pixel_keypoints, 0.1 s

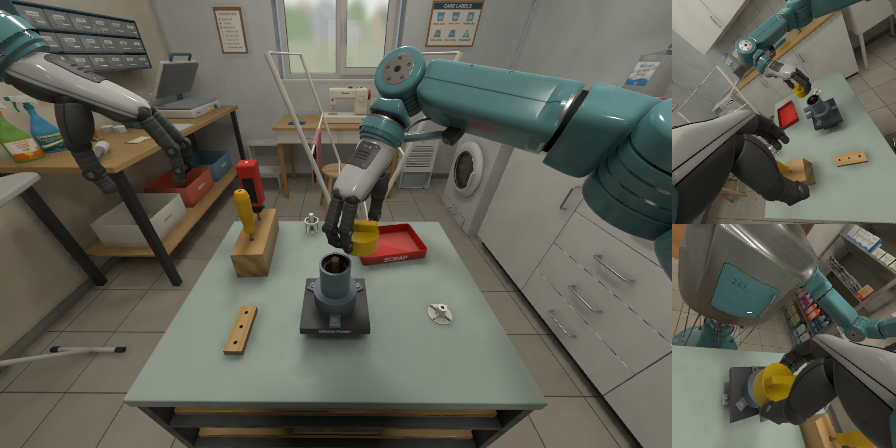R 35 15 378, 1 82 58, -69 42 -59, 51, tips 16 12 124, 24 79 126, 7 78 125. L -253 -61 317, 0 82 57, -91 24 -35, 64, tips 15 -7 125, 24 -86 126, 6 -86 125. Base. Head 0 35. Camera 1284, 0 -82 -57

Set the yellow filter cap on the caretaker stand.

R540405551547504512519517573t503540488i498479496m499481494 L256269500267439497345421502t500499500i500500500m500500500 B500500500
